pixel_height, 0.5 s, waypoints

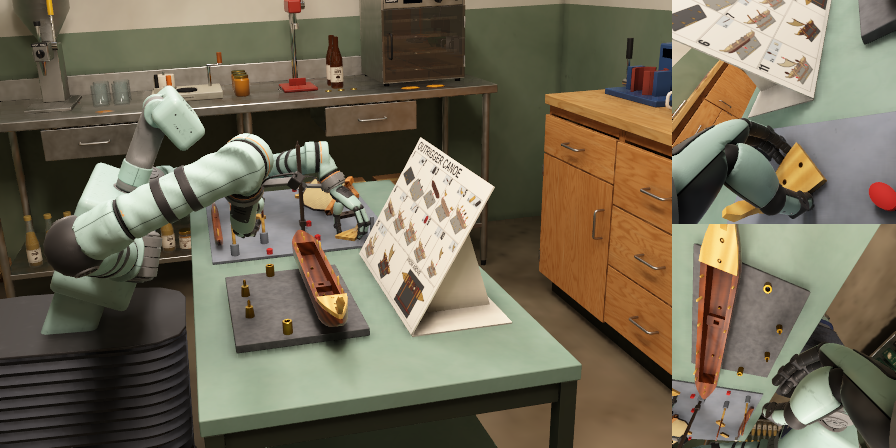R -157 394 1237, 13 20 97, -41 90 -13, 20, tips 13 23 105, 20 55 105, 5 56 105. L 7 606 1715, 0 100 -1, -85 0 53, 45, tips 13 -8 104, 20 -68 105, 5 -64 105. Base. Camera 626, -1 32 95, 100 5 0

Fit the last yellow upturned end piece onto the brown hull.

R256212232500500500501t500500500m500500500 L349227031500500500482t500488499i500507500m500507499 B500500500
